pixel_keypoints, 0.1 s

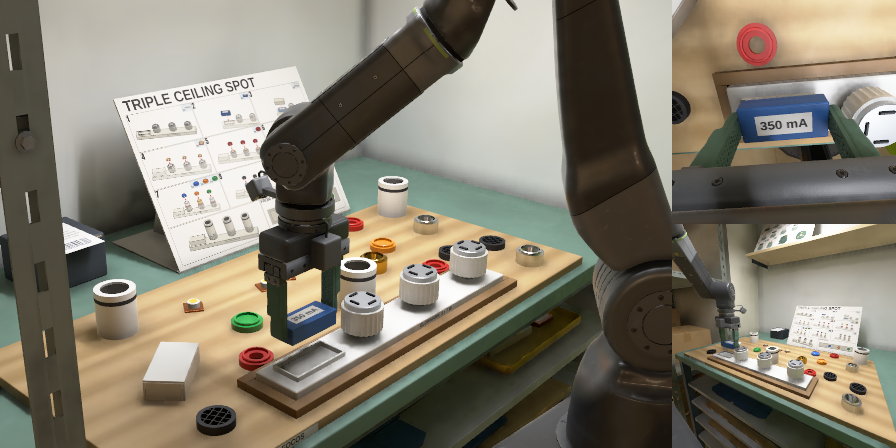R -38 113 1041, -2 93 36, 66 -26 70, 79. Base. Camera 574, 1 -93 -36

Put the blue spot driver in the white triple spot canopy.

R474512488449669491498632484 B500500500
